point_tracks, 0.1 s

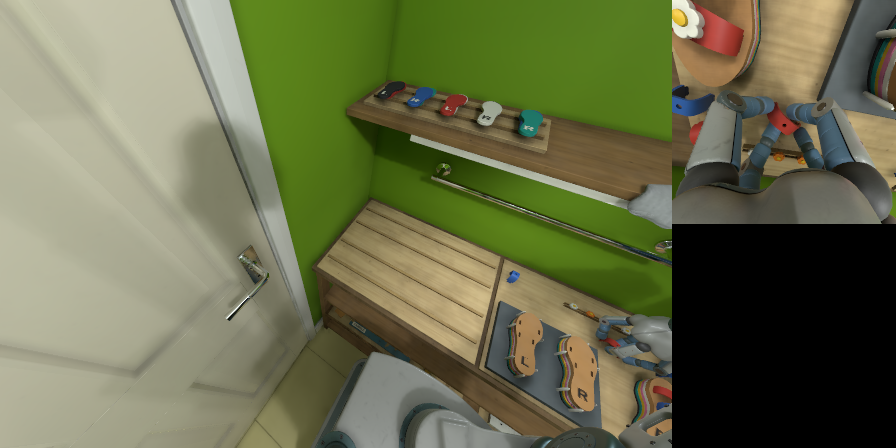R 787 345 628, 0 64 77, -39 -71 59, 45, tips 0 -31 158, 17 0 157, 0 33 158, -18 0 157. Base. Camera 1496, 0 -64 -77
0: (664.4, 335.4, 0.536)
1: (629.3, 358.6, 0.609)
2: (603.1, 334.4, 0.647)
3: (0.000, -0.031, 0.158)
4: (0.017, 0.000, 0.157)
5: (0.000, 0.033, 0.158)
6: (-0.018, 0.000, 0.157)
base: (0.000, 0.000, 0.000)

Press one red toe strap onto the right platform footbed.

0: (664.2, 335.4, 0.536)
1: (625.3, 355.0, 0.614)
2: (606.4, 337.6, 0.642)
3: (0.000, -0.018, 0.155)
4: (0.014, 0.000, 0.154)
5: (0.000, 0.018, 0.154)
6: (-0.015, 0.000, 0.154)
